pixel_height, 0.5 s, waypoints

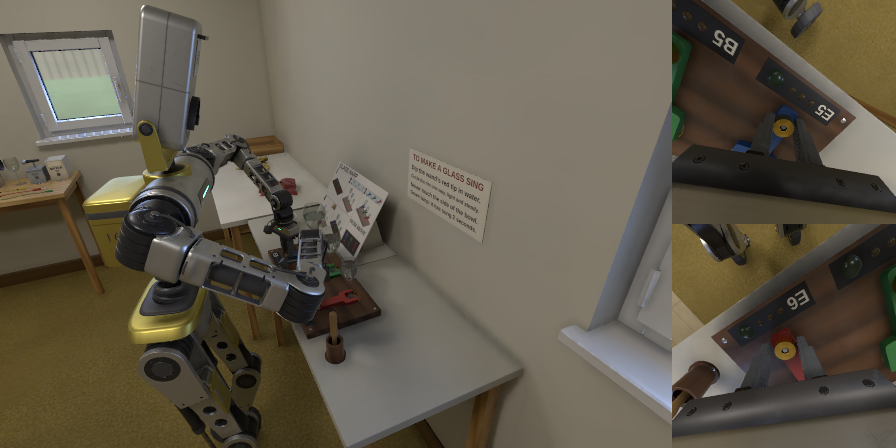R -91 695 850, 0 100 0, -7 0 100, 36. L -210 695 1136, 0 100 0, -69 0 72, 27. Base. Camera 746, -2 46 89, 100 5 0

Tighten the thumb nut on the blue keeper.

R316300051500372500500 L288251051500616499515 B500500500
